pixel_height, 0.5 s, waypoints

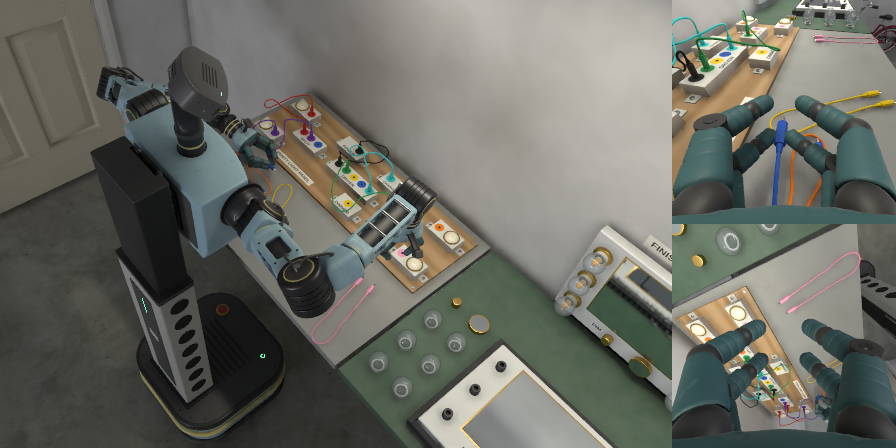R 227 1197 873, -4 99 13, -95 0 -31, 31, tips 19 -24 131, 19 24 131, -19 24 131, -19 -24 131. L -105 1416 1336, 76 32 -57, -60 0 -80, 18, tips 19 18 131, 19 -17 131, -19 -14 131, -19 8 128. Base. Camera 1500, 6 79 61, 100 -7 0

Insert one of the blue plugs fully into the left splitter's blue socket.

R394246303500500500501t500500500i500501500m500500500r500500500 L275129283514521514501t500500500i500499500m500517492r500484491 B500500500
